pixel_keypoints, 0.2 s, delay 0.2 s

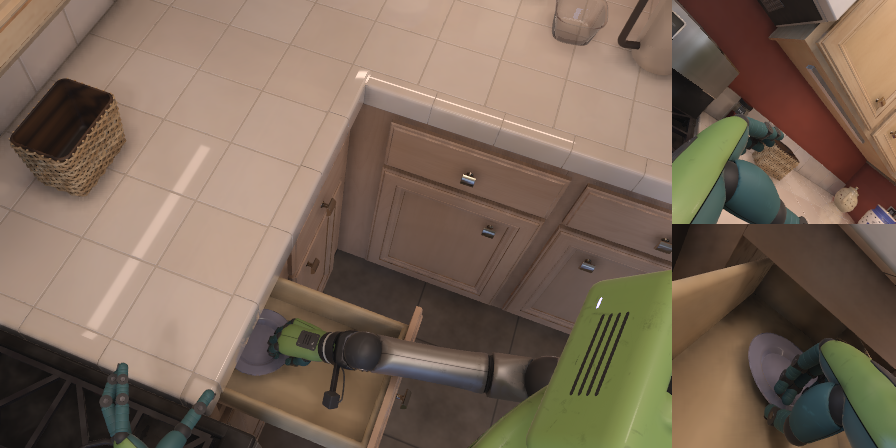R -108 273 1313, -32 39 86, -88 -46 -12, 11, tips 20 32 124, 20 62 125, 5 55 125, -12 53 119, -27 56 109. L -227 214 843, 22 -85 47, 93 33 16, 96, tips 15 12 123, 21 -106 124, 4 -106 125, -13 -107 122, -28 -104 102. Camera 1974, 5 -51 -86

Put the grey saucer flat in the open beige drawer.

R463677504459704504438690503t493495499i501505501m498519500r500515502l500513500 L295870500
